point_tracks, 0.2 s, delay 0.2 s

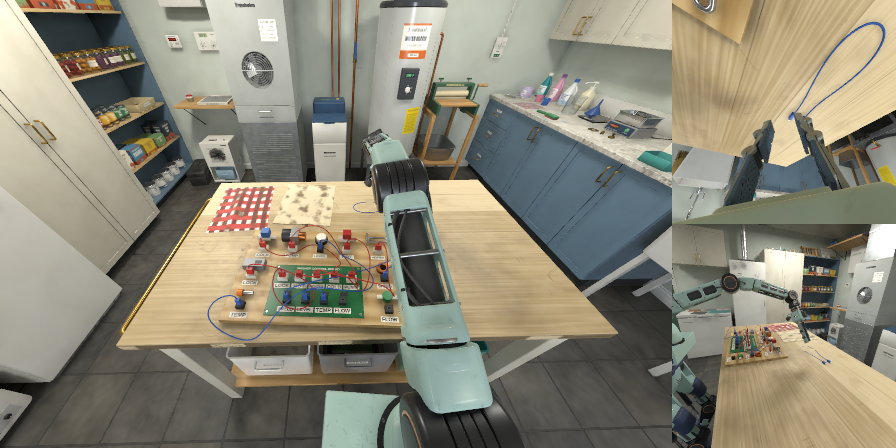R 250 -123 923, 45 48 76, -68 -36 63, 38. Base. Camera 672, 0 -74 -68
0: (387.8, 174.4, 0.832)
1: (401.9, 195.1, 0.904)
2: (389.8, 191.2, 0.941)
base: (0.000, 0.000, 0.000)

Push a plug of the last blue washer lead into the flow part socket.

0: (400.2, 181.9, 0.898)
1: (413.4, 196.5, 0.977)
2: (402.8, 190.6, 1.011)
